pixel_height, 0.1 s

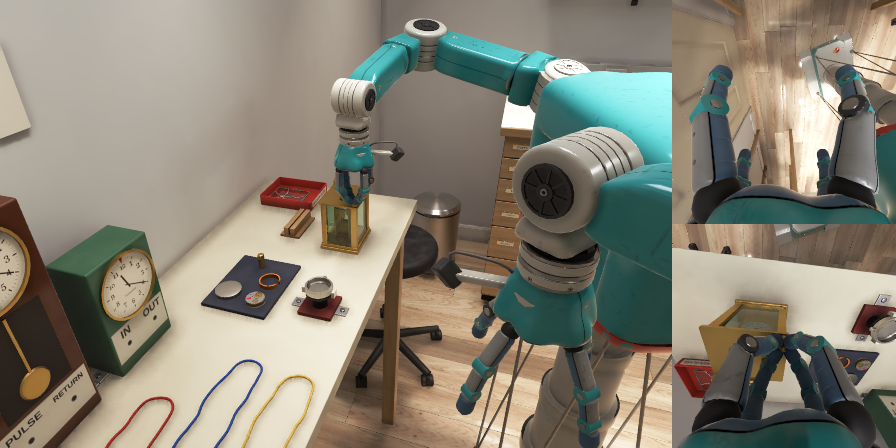R 24 463 890, -1 100 0, -86 0 -52, 6, tips 0 -11 123, 9 0 123, 0 9 123, -10 0 123. L 176 370 322, 0 100 0, -40 0 92, 126, tips 0 73 123, 73 0 123, 0 -73 123, -73 0 123. Base. Camera 604, -2 51 86, 100 3 0

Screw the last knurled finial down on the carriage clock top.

R354197140500560500494t500508497i492500496m500492496r510500495 L527375234 B500500500
